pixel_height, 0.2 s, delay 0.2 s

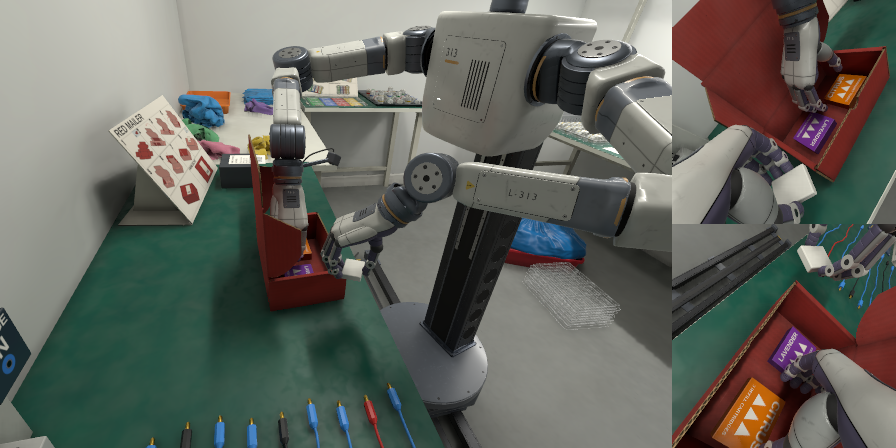R -73 445 646, -14 96 24, 26 27 -93, 74, tips 15 2 125, 21 91 126, 4 91 126, -13 91 122, -28 93 108. L 52 384 489, 0 100 0, 98 0 -19, 31, tips 14 -20 125, 21 -66 125, 4 -67 125, -12 -65 122, -27 -64 110. Base. Camera 496, 3 52 85, 100 -6 0

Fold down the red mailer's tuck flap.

R297200141461522510517t500492500i500508499m500509500r500509499l500507497 L342256111500504500484t501484497i500509498m500505499r500501500 B500500500
